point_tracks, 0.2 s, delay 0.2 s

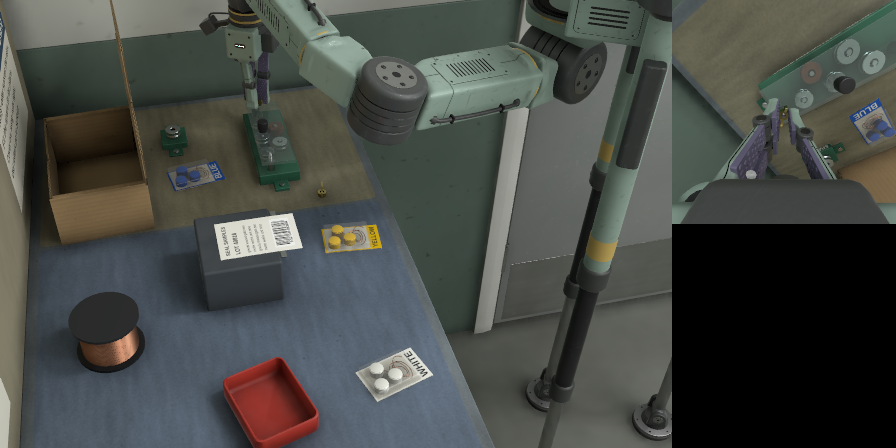R -143 -223 1525, 0 76 65, -30 62 -72, 11. Base. Camera 895, 0 -76 -66
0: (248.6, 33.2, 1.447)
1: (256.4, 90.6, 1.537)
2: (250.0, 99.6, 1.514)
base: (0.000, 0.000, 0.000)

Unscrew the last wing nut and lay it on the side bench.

0: (248.9, 33.2, 1.447)
1: (248.8, 91.8, 1.533)
2: (258.1, 98.4, 1.517)
